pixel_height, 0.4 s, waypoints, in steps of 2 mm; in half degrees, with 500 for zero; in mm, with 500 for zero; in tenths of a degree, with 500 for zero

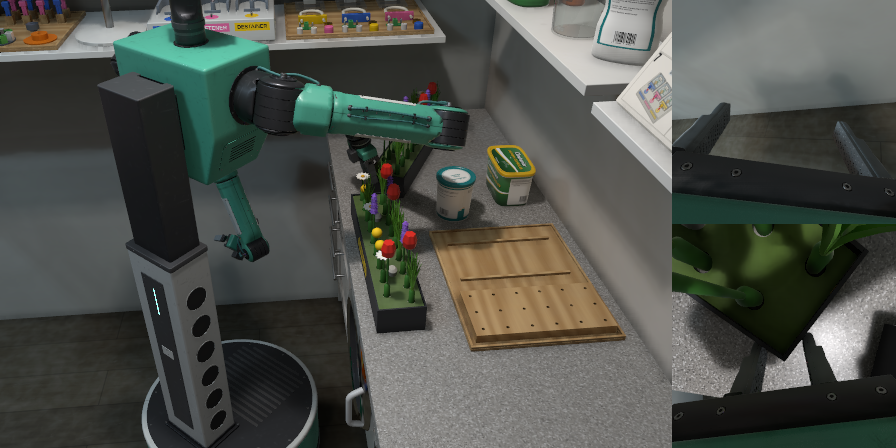R 90 975 1693, 25 96 9, 40 -2 -92, 38. L -397 1352 1864, -54 44 72, 75 64 16, 110. Base. Camera 1939, -1 56 83, 100 2 0

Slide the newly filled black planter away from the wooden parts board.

R372173483503499497496 L231244293500500500500 B500500500
